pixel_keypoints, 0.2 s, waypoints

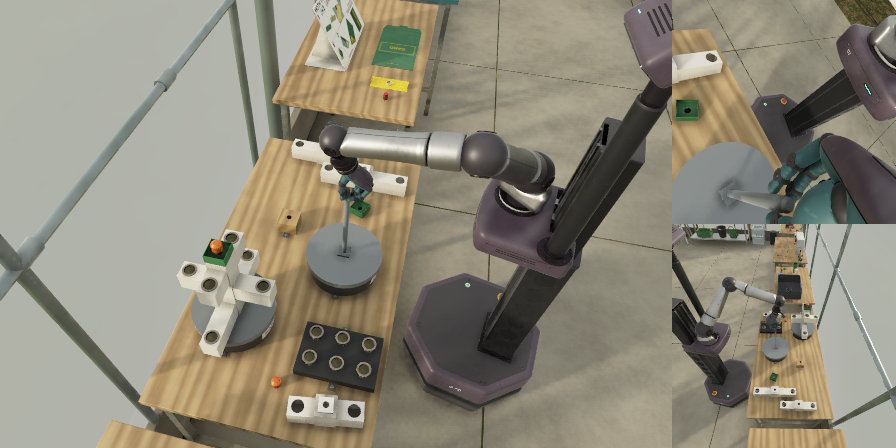R 39 -78 1344, -29 65 70, 93 1 38, 8, tips 14 27 124, 25 56 126, 5 45 122, -10 43 56, -22 42 51. Base. Camera 1359, 2 -63 -78

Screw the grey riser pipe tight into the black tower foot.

R524405508506459495518454508t500494500i500512500m500518502r500498502l500499503 B499500500
